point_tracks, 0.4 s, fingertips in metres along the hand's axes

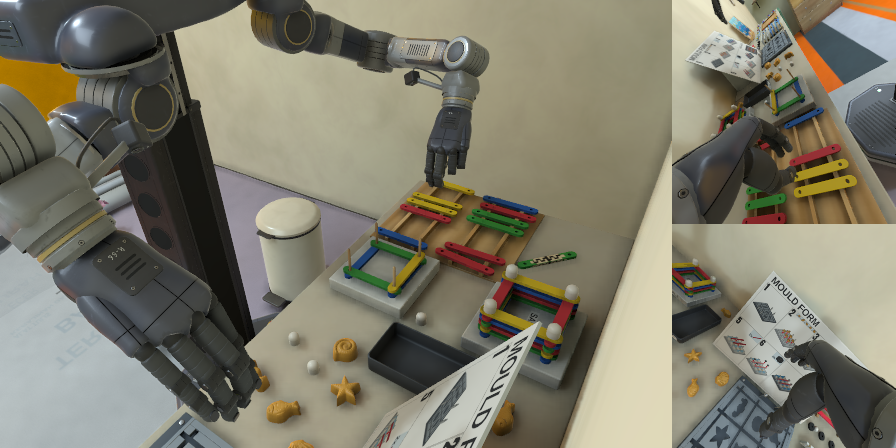R -128 124 434, 7 81 58, 90 20 -38, 96, tips 15 -12 123, 21 106 124, 4 106 125, -13 107 122, -28 104 102. L 209 -96 988, 7 81 58, 40 -56 73, 20, tips 15 -29 124, 24 -64 126, 6 -64 125, -10 -41 66, -22 -39 59. Base. Camera 1397, -7 -81 -58
0: (153.4, 258.4, 0.364)
1: (143.2, 342.0, 0.456)
2: (245.5, 382.3, 0.412)
3 thumb: (0.015, -0.012, 0.123)
4 index: (0.021, 0.106, 0.124)
5 middle: (0.004, 0.106, 0.125)
6 ring: (-0.013, 0.107, 0.122)
7 little: (-0.028, 0.104, 0.102)
10: (441.0, 121.0, 0.918)
11: (440.1, 171.1, 1.002)
12: (435.2, 180.8, 0.973)
13 thumb: (0.015, -0.029, 0.124)
14 index: (0.024, -0.064, 0.126)
15 middle: (0.006, -0.064, 0.125)
16 ring: (-0.010, -0.041, 0.066)
17 little: (-0.022, -0.039, 0.059)
base: (0.000, 0.000, 0.000)

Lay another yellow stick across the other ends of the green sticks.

0: (153.1, 258.1, 0.364)
1: (143.0, 341.9, 0.456)
2: (245.2, 382.1, 0.411)
10: (448.7, 117.8, 0.993)
11: (449.5, 165.0, 1.075)
12: (440.3, 172.8, 1.051)
15 middle: (0.006, -0.065, 0.125)
